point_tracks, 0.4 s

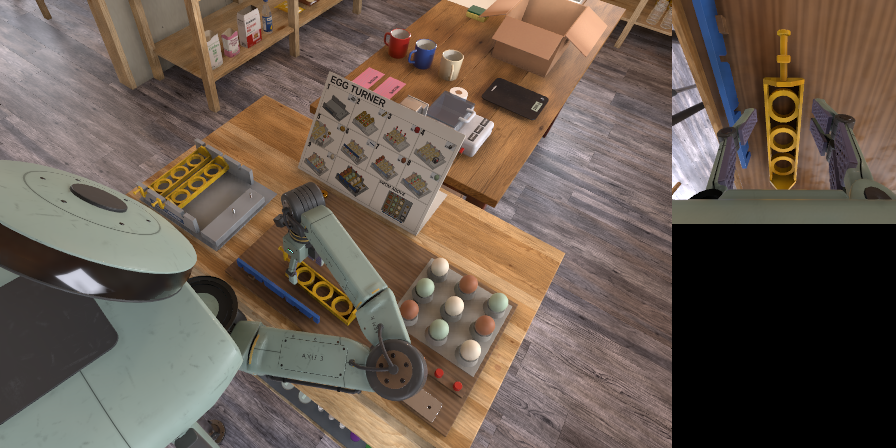R -77 106 1074, -5 60 80, 65 -59 48, 69. Base. Camera 985, 4 -60 -80
0: (303.1, 238.2, 0.979)
1: (291.0, 278.3, 1.052)
2: (315.8, 255.1, 1.096)
base: (0.000, 0.000, 0.000)

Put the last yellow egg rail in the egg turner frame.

0: (302.5, 245.9, 1.002)
1: (290.9, 284.4, 1.077)
2: (315.4, 261.4, 1.120)
